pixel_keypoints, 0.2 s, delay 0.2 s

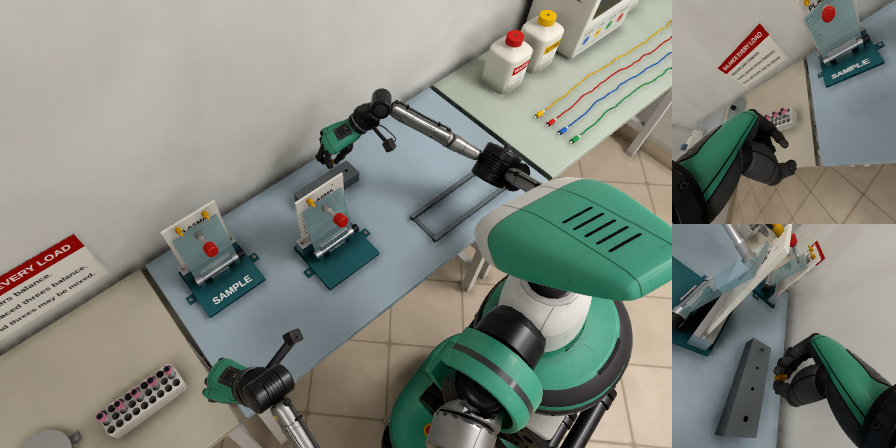R -9 -168 1368, -15 39 91, -90 31 -29, 6, tips 15 35 124, 24 55 125, 6 57 125, -10 42 56, -22 41 51. L -192 320 990, -1 59 81, 88 40 -27, 10, tips 15 -29 125, 15 -65 125, 7 -43 74, -10 -41 66, -22 -39 60. Base. Camera 1201, -3 -53 -85

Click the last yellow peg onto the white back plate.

R516362435500387441494389441t500509497i499495498m500495498r500501500l500500500 L392710500407747501396738499t500500499i500500500m500500500r500500500l500500500 B500500500
